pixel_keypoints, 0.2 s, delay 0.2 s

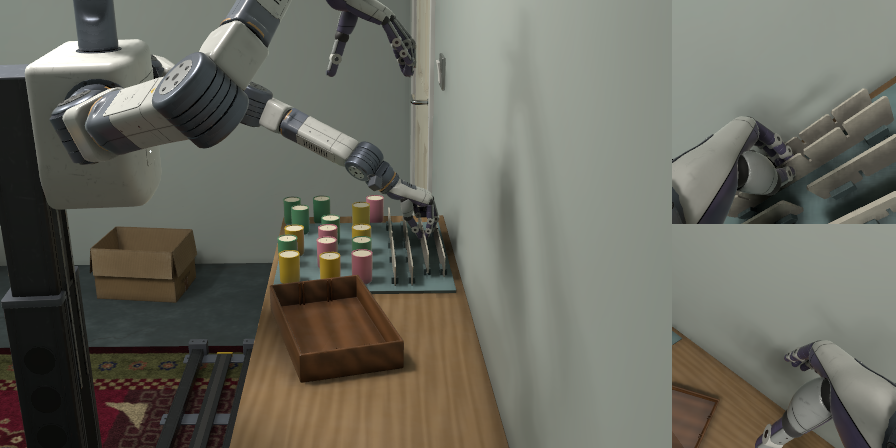R 52 -246 1355, 2 94 34, 100 -4 5, 96, tips 15 -12 123, 21 106 124, 4 106 125, -13 107 122, -28 104 102. L 206 21 2041, 19 92 33, -98 18 9, 0, tips 15 -41 124, 24 -54 126, 7 -54 125, -10 -40 64, -21 -39 57. Base. Camera 786, -2 -94 -34

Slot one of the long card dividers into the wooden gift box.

R531151500 L577415493581488493589485493t501487496i499507497m499505498r500500495l501500497 B500500500
